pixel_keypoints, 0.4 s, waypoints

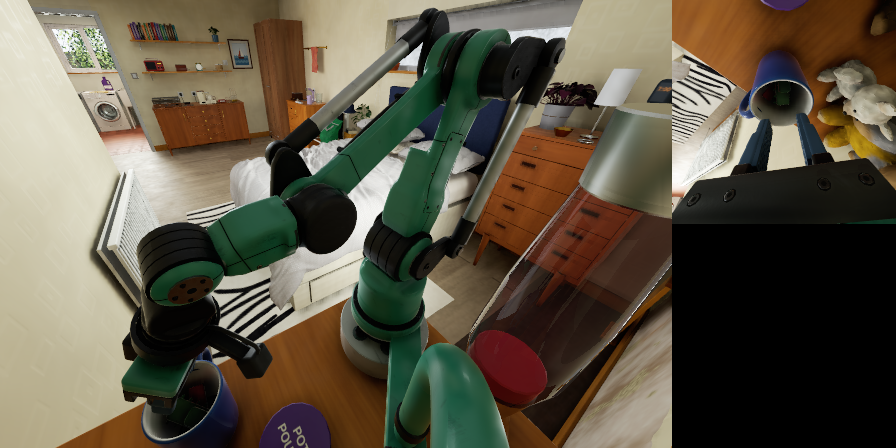R -165 162 246, -38 76 52, -1 56 -83, 27. Camera 405, 0 -83 -56

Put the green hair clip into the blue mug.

R313554312
